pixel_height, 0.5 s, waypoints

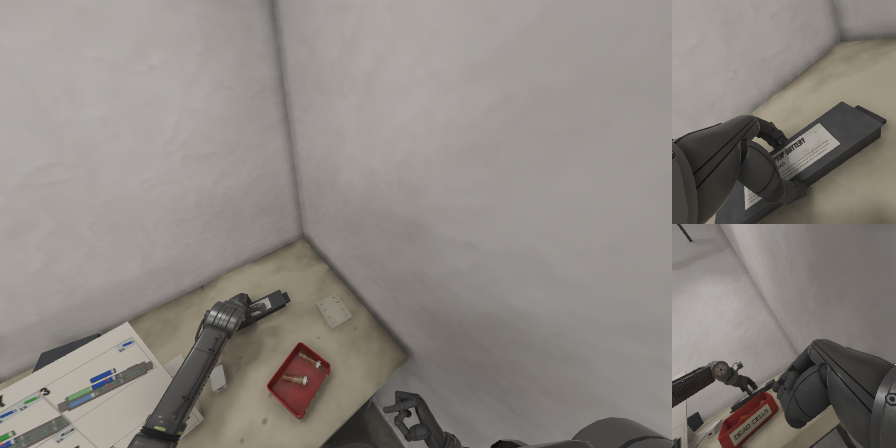R 111 619 98, -98 8 16, 12 -34 93, 0, tips 17 37 68, 15 37 103, 5 36 63, -8 34 56, -19 33 50. L -273 682 348, 13 99 9, 50 1 -86, 52, tips 13 -8 104, 20 -72 105, 5 -72 105, -8 -36 47, -18 -35 43. Base. Camera 703, 0 66 75, 100 0 0

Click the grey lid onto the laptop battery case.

R386406084500500500500t500501500i500501500m500500500r500500500l500499501 L248310031499500500485t502467492i499516499m500515497r500500500l500500500 B500500500
